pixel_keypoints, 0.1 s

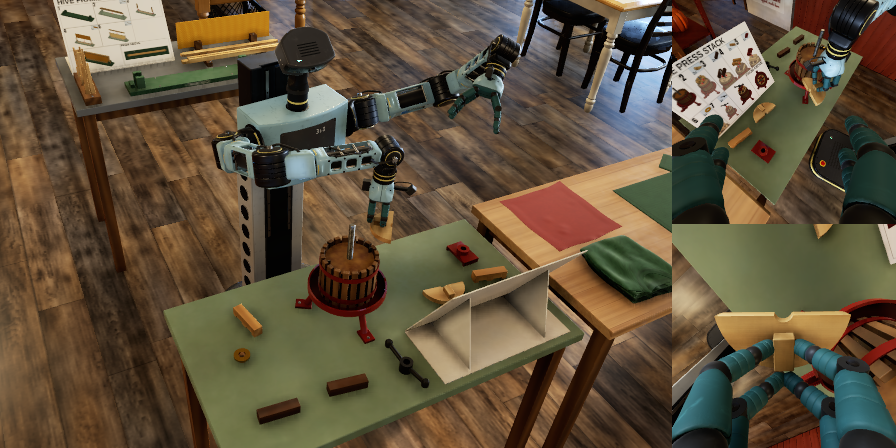R 114 -16 1796, -10 78 62, -12 61 -78, 14, tips 19 -15 131, 19 15 131, -19 6 130, -19 -6 130. L 387 -292 1794, -41 91 -9, -88 -37 30, 112, tips 19 66 131, 19 -66 131, -19 -66 131, -19 66 131. Base. Camera 2046, 5 -78 -62

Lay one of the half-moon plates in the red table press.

R538423481534473479531479486t500510496i500481492m500487493r500513493 L653287500614332500659354500
